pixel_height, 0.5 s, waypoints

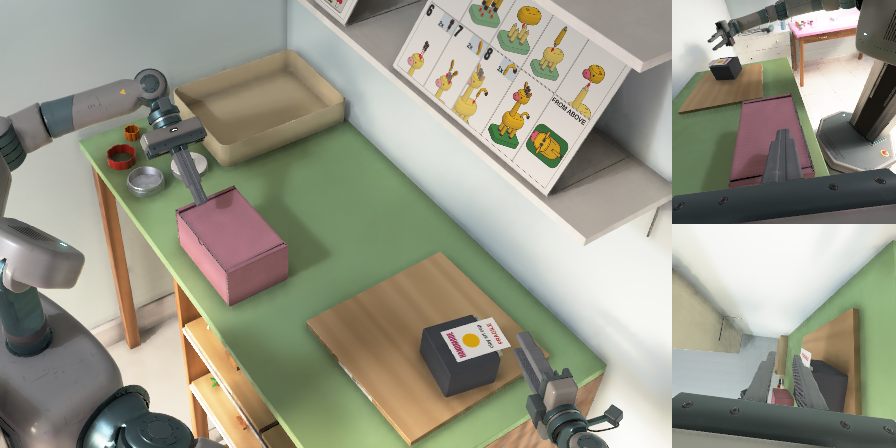R 395 1346 1053, -23 10 97, 2 99 -10, 30. L -234 1344 1422, 43 58 -69, -85 0 -53, 0. Base. Camera 1497, 3 70 71, 100 -4 0

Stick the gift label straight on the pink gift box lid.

R512349101500500500500 L199198152500500500500 B500500500
